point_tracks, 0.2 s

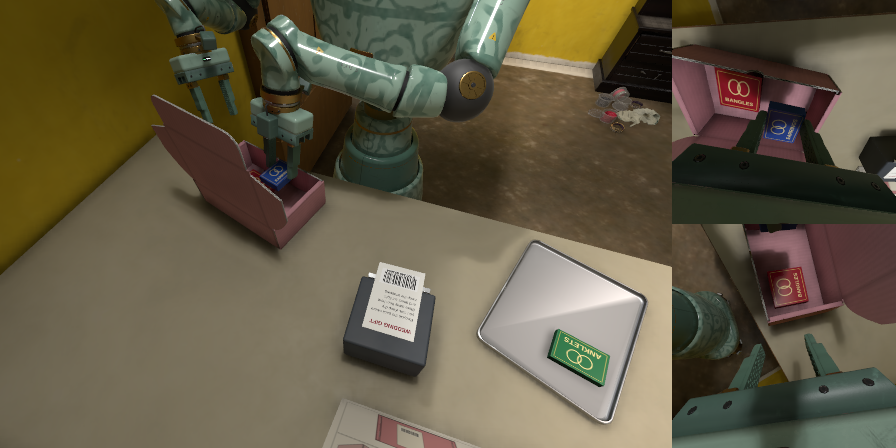R -257 -245 707, 20 85 48, -61 49 -62, 56. L -108 -114 631, -11 74 66, 79 47 -39, 47. Base. Camera 546, -3 -59 -81
0: (197.2, 52.4, 0.649)
1: (233.1, 107.9, 0.731)
2: (204.4, 117.4, 0.684)
10: (280.4, 105.5, 0.552)
11: (293.2, 172.1, 0.618)
12: (268.5, 158.7, 0.644)
base: (0.000, 0.000, 0.000)

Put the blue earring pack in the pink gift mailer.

0: (197.3, 52.4, 0.649)
1: (233.2, 107.8, 0.731)
2: (204.5, 117.4, 0.684)
10: (280.3, 114.0, 0.560)
11: (292.7, 178.7, 0.626)
12: (268.8, 165.5, 0.652)
